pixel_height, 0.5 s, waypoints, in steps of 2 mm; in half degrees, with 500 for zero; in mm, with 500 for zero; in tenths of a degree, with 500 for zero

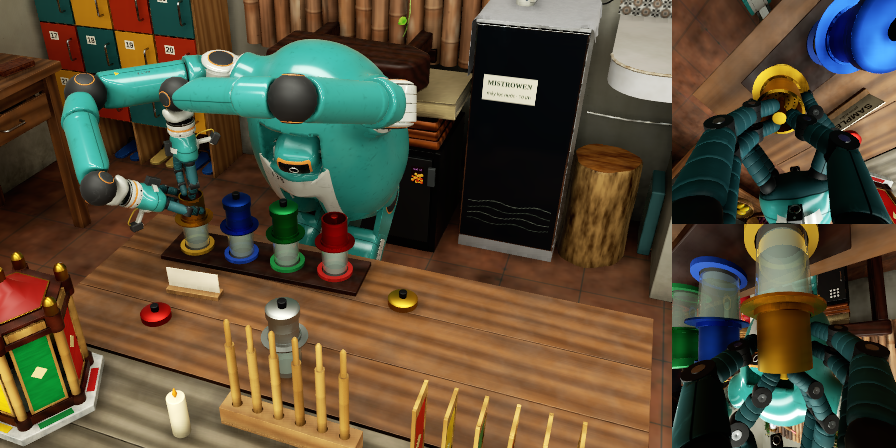R -350 834 1387, 64 52 57, -67 1 74, 50, tips 0 -34 145, 12 33 146, -12 33 147. L -345 798 1386, -1 100 0, 45 1 -89, 4, tips 0 9 145, 12 -13 146, -12 -11 146. Base. Camera 1723, -1 54 84, 100 2 0

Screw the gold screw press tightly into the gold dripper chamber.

R190205443500500500484t500531489i500475493m500475493 L189189465500500500512t500507500i500494500m500493500 B500500500
